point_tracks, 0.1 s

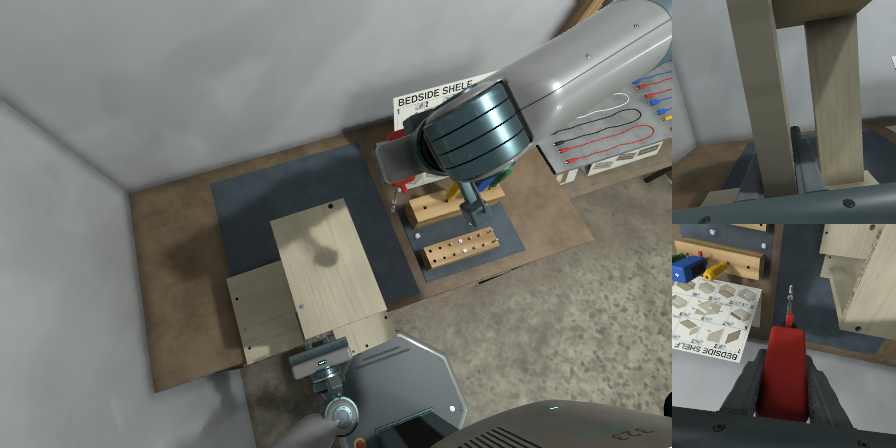R 104 -107 556, -8 -10 99, -94 33 -4, 42. L -79 164 770, -33 -89 32, 94 -31 12, 18. Base. Camera 1810, 0 -35 -94
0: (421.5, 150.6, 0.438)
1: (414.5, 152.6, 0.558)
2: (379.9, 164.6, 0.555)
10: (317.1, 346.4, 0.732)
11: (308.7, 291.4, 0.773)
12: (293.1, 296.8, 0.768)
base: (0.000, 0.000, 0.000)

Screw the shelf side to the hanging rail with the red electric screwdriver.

0: (398.3, 127.2, 0.383)
1: (385.3, 130.7, 0.502)
2: (356.1, 148.0, 0.498)
10: (317.0, 346.6, 0.731)
11: (304.8, 293.0, 0.772)
12: (296.6, 295.9, 0.770)
